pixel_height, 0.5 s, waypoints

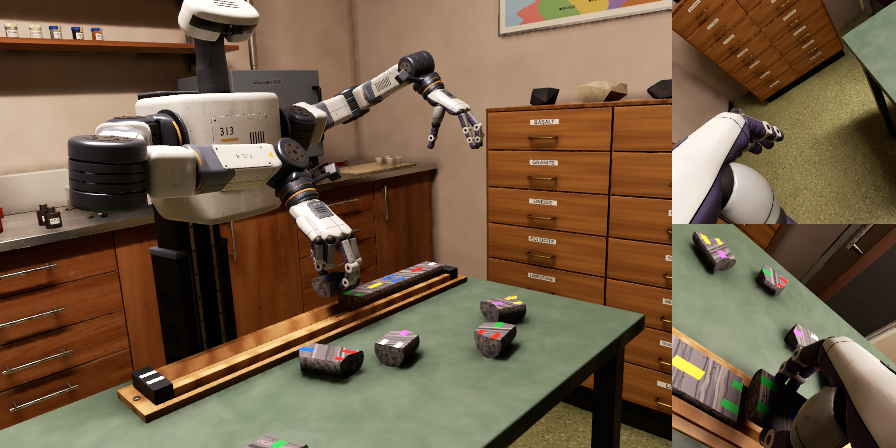R -18 282 884, 0 100 0, 67 0 -74, 41, tips 15 18 124, 24 74 125, 6 74 126, -10 43 56, -22 42 51. L 283 100 1343, 0 100 0, -78 0 63, 96, tips 15 12 123, 21 -106 124, 4 -106 125, -13 -107 122, -28 -104 102. Base. Camera 366, -1 21 98, 100 6 0

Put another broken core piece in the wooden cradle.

R336290061499500501485t503535489i498483496m499483494r500500500l500500500 L451143266 B500500500
